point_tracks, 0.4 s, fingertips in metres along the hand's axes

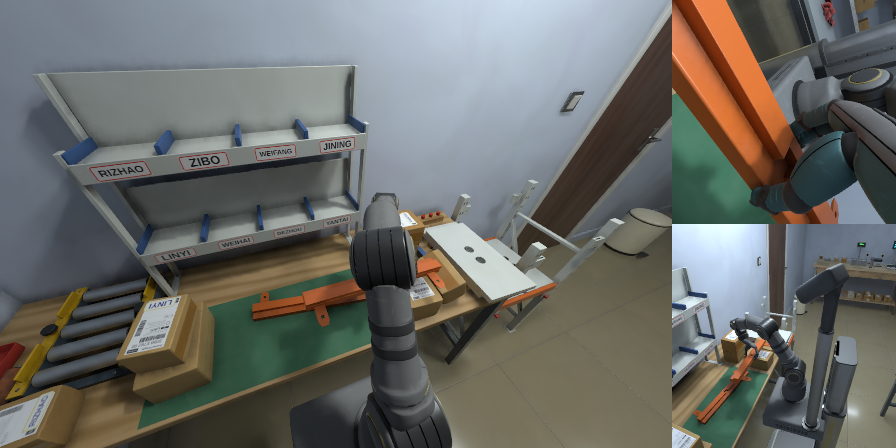R 114 160 637, -35 80 49, 33 60 -73, 42, tips 12 11 105, 18 66 105, 3 66 106. Base. Camera 710, 0 -78 -63
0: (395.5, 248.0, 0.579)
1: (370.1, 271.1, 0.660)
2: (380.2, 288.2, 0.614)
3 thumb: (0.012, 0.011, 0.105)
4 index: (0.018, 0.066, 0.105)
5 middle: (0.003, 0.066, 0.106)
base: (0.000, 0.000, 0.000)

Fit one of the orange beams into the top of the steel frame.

0: (395.9, 247.6, 0.578)
1: (371.5, 272.6, 0.654)
2: (379.3, 285.6, 0.619)
3 thumb: (0.014, 0.036, 0.100)
4 index: (0.017, 0.051, 0.103)
5 middle: (0.003, 0.056, 0.103)
base: (0.000, -0.017, 0.000)
